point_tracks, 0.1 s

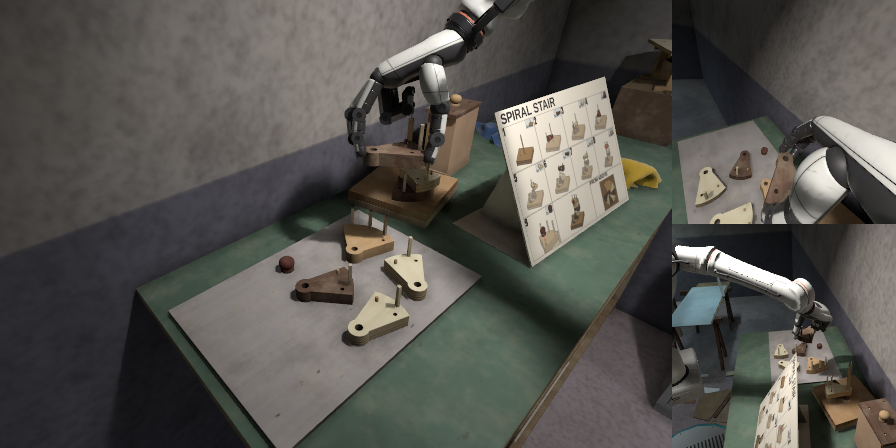R 100 -126 654, -9 96 26, -98 -14 17, 90, tips 21 12 177, 35 123 178, 8 123 178, -15 61 79, -31 59 72. Base. Camera 1349, -1 -83 -56
0: (404.4, 71.7, 0.623)
1: (428.4, 151.3, 0.645)
2: (362.2, 144.5, 0.664)
3: (0.021, 0.012, 0.177)
4: (0.035, 0.123, 0.178)
5: (0.008, 0.123, 0.178)
6: (-0.015, 0.061, 0.079)
7: (-0.031, 0.059, 0.072)
base: (0.000, 0.000, 0.000)

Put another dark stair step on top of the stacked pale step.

0: (418.2, 55.0, 0.653)
1: (434.1, 131.9, 0.673)
2: (379.9, 125.2, 0.698)
3: (0.023, 0.031, 0.176)
4: (0.032, 0.112, 0.178)
5: (0.009, 0.113, 0.177)
7: (-0.030, 0.059, 0.073)
